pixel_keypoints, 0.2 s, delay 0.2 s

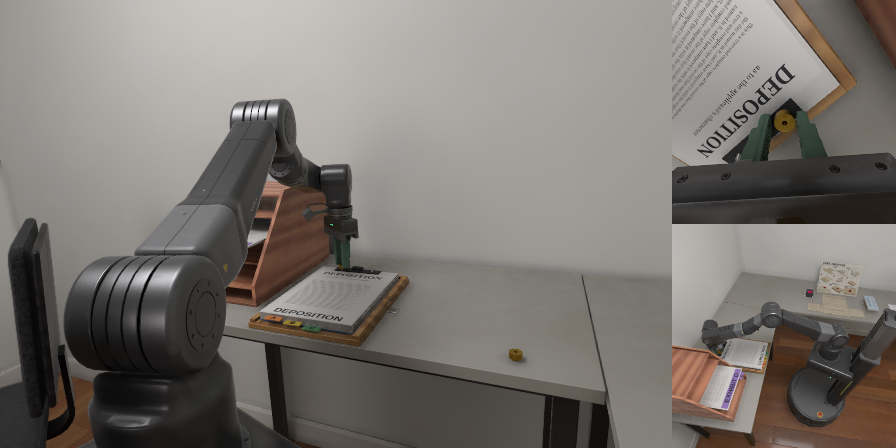R 18 101 1186, 6 97 23, -45 -18 87, 28. Base. Camera 1209, -6 -97 -23

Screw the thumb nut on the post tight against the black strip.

R503490500514555513497554487
